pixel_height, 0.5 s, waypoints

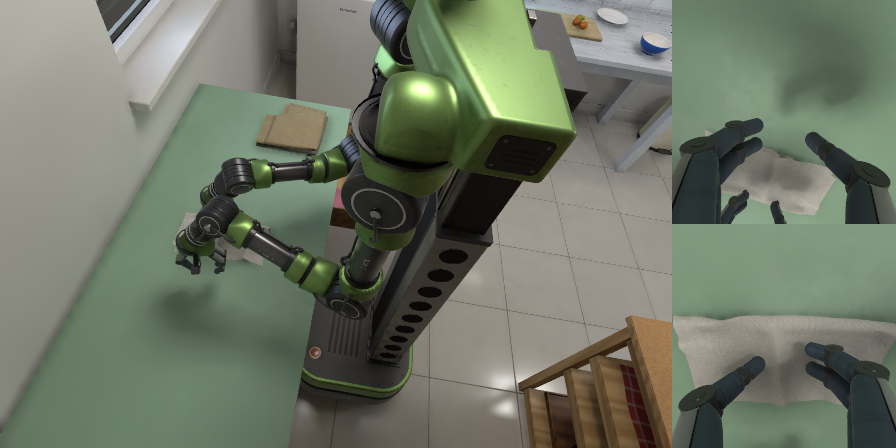R -246 1004 684, 1 100 0, 100 -1 -6, 43, tips 0 -29 145, 12 31 146, -12 31 146. L -260 962 513, 2 100 0, -100 2 -10, 46, tips 0 32 146, 12 -31 146, -12 -31 146. Base. Camera 1190, 8 82 57, 100 -9 0

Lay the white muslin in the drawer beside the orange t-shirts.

R225215189501509499503t500497501i500500501m500500501 L211249207500517500501t500500500i500500500m500500500 B500500500
